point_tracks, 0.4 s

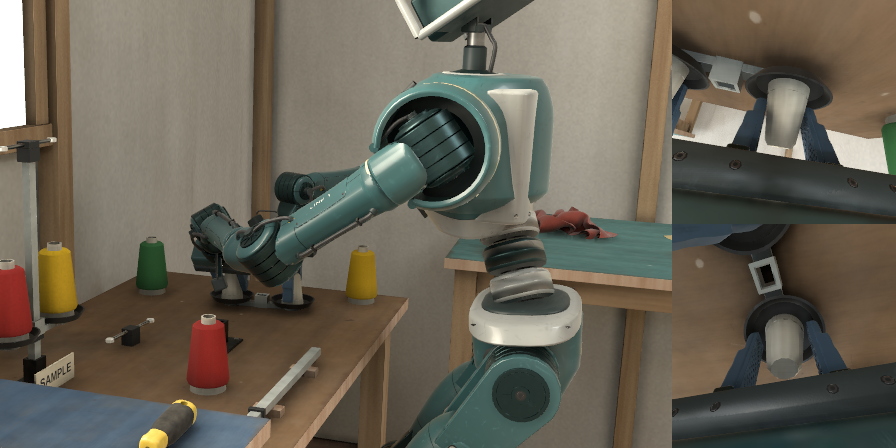R -88 136 1884, -3 98 19, 21 -18 96, 49. L -207 119 1903, 10 57 81, -98 -7 17, 38. Base. Camera 550, 4 -98 -20
0: (292.3, 232.2, 1.861)
1: (286.4, 295.7, 1.850)
2: (295.1, 287.1, 1.917)
10: (219.7, 249.2, 1.806)
11: (217.8, 281.0, 1.908)
12: (245.5, 283.2, 1.898)
base: (0.000, 0.000, 0.000)

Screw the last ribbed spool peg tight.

0: (292.4, 232.2, 1.861)
1: (285.7, 296.4, 1.846)
2: (295.7, 286.6, 1.921)
10: (219.1, 249.2, 1.805)
11: (212.5, 280.8, 1.909)
12: (249.9, 283.7, 1.896)
